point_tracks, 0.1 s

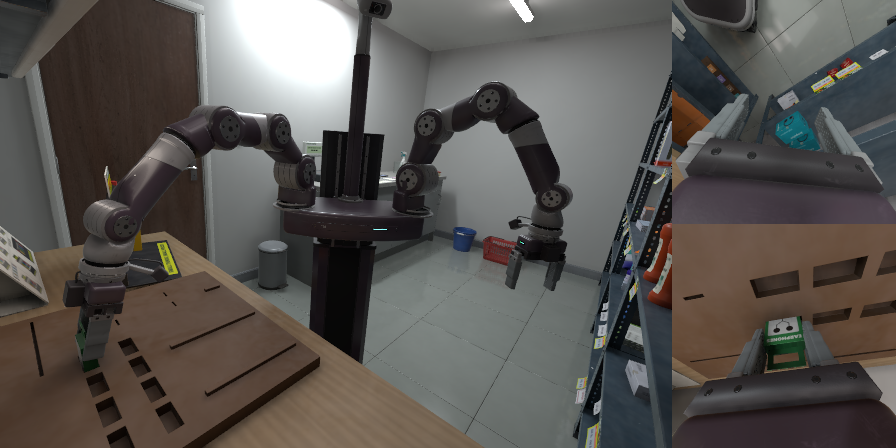R -436 211 535, -25 97 8, 74 24 -63, 51. L 495 151 768, -7 96 28, 100 5 7, 94. Base. Camera 438, 7 -96 -28
0: (101.5, 277.6, 0.525)
1: (85.0, 332.6, 0.557)
2: (93.8, 352.2, 0.512)
10: (541.6, 238.0, 0.735)
11: (550.5, 283.3, 0.772)
12: (507.9, 281.6, 0.764)
base: (0.000, 0.000, 0.000)

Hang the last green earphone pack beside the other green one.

0: (98.8, 262.1, 0.516)
1: (82.3, 319.6, 0.547)
2: (90.3, 336.8, 0.505)
